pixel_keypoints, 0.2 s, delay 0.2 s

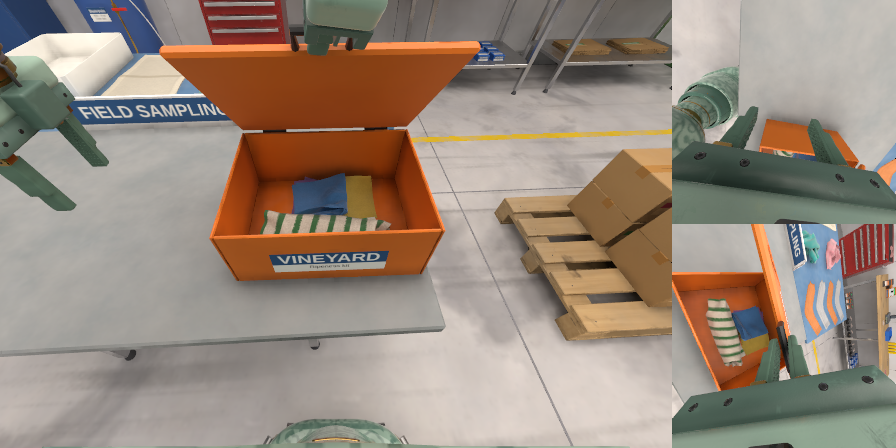R -18 -193 265, -22 -7 97, -2 -100 -8, 13. L -328 -59 337, 1 61 79, -3 -79 61, 70. Base. Head 0 52. Camera 469, 0 -62 -78

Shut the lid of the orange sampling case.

R515120523483290510482247516 L145284499 B500500500
